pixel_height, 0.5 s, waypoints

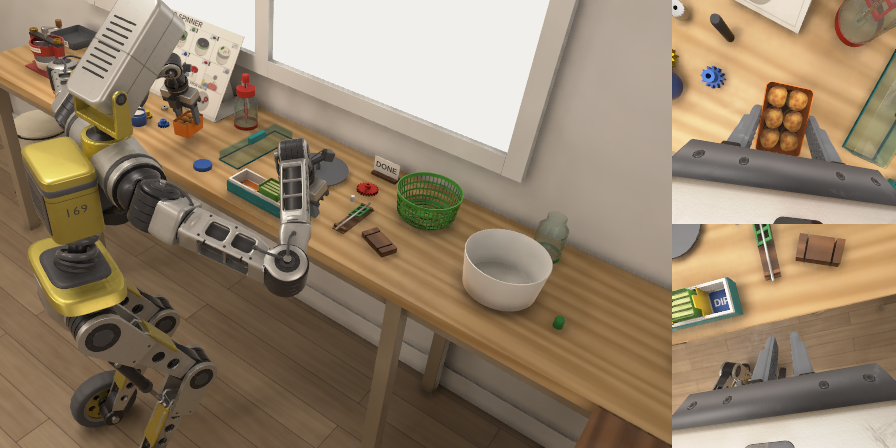R 11 927 1277, 22 93 29, 80 0 -60, 18. L -390 997 1825, 13 95 29, 90 1 -43, 58. Base. Camera 1081, 5 60 80, 100 -8 0

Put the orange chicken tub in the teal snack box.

R310209154 L203117131500568500496 B500500500
